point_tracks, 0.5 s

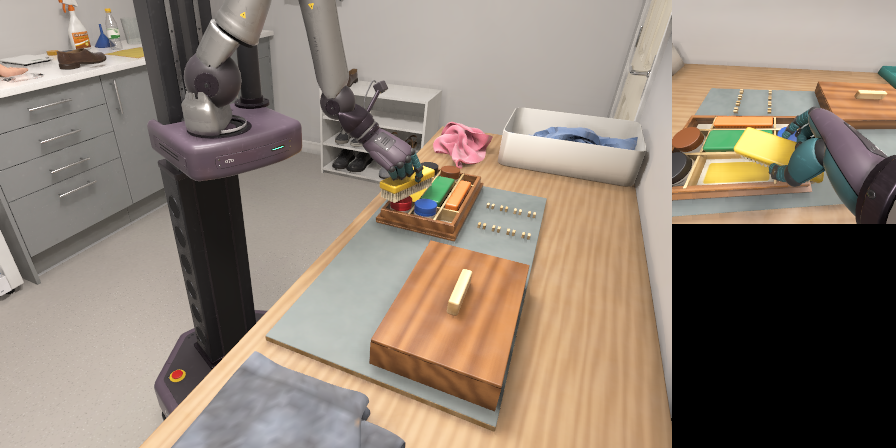R 169 -118 1050, 38 56 73, 68 37 -64, 29, tips 15 16 124, 15 75 125, 6 45 63, -10 42 56, -22 41 51. Base. Camera 1359, 0 -86 -51
0: (392.0, 137.2, 0.962)
1: (398.7, 169.9, 1.066)
2: (415.0, 176.2, 1.034)
3: (0.015, 0.016, 0.124)
4: (0.015, 0.075, 0.125)
5: (0.006, 0.045, 0.063)
6: (-0.010, 0.042, 0.056)
7: (-0.022, 0.041, 0.051)
base: (0.000, 0.000, 0.000)

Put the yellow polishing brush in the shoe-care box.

0: (410.9, 131.2, 1.020)
1: (409.4, 162.1, 1.127)
2: (422.4, 164.5, 1.113)
3: (0.016, 0.032, 0.122)
4: (0.016, 0.061, 0.122)
6: (-0.011, 0.043, 0.056)
7: (-0.021, 0.041, 0.051)
